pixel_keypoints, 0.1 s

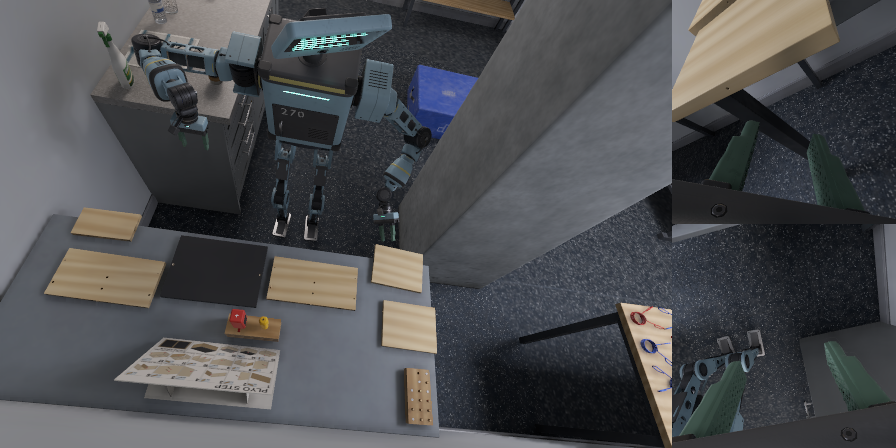R -527 -298 1203, -16 54 82, -98 -15 -10, 70. L 247 69 1525, 10 99 4, -78 6 62, 44. Base. Camera 2058, 15 -47 -87

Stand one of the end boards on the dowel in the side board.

R353341500372383500347377500 L539486494542523493553520489 B500500500
